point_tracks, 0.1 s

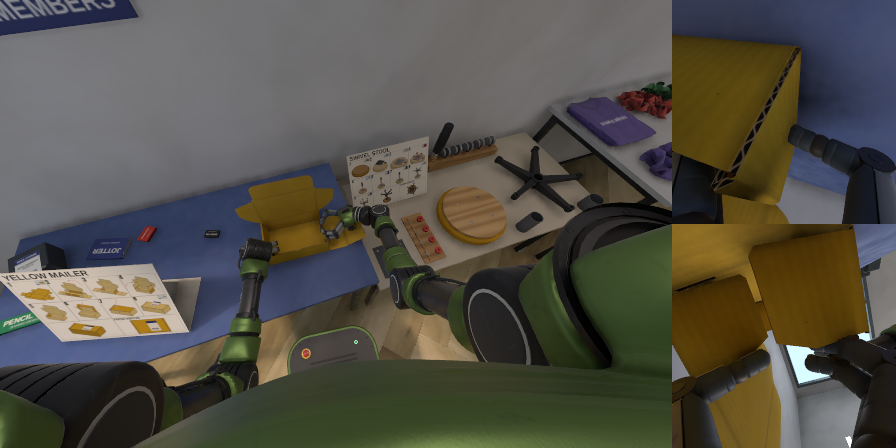R -63 14 940, -92 39 2, 29 70 -65, 31, tips 0 -21 126, 12 28 129, -12 26 131. L -268 97 955, 16 -2 99, -96 24 16, 7, tips 0 11 126, 12 -14 130, -12 -13 130. Base. Camera 903, 0 -49 -87
0: (347.1, 214.5, 0.938)
1: (317.3, 222.0, 0.957)
2: (320.5, 231.3, 0.924)
3: (0.000, -0.021, 0.126)
4: (0.012, 0.028, 0.129)
5: (-0.012, 0.026, 0.131)
10: (252.4, 251.2, 0.836)
11: (264.4, 248.1, 0.957)
12: (270.6, 246.5, 0.952)
13: (0.000, 0.011, 0.126)
14: (0.012, -0.014, 0.130)
15: (-0.012, -0.013, 0.130)
base: (0.000, 0.000, 0.000)

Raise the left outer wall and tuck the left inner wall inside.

0: (346.4, 214.1, 0.933)
1: (315.4, 219.6, 0.945)
2: (319.6, 231.2, 0.909)
3: (0.000, -0.029, 0.130)
4: (0.012, 0.029, 0.130)
5: (-0.012, 0.028, 0.131)
10: (252.3, 250.7, 0.838)
11: (265.2, 247.4, 0.958)
12: (269.8, 246.3, 0.955)
13: (0.000, 0.001, 0.121)
14: (0.012, -0.001, 0.123)
15: (-0.012, -0.001, 0.122)
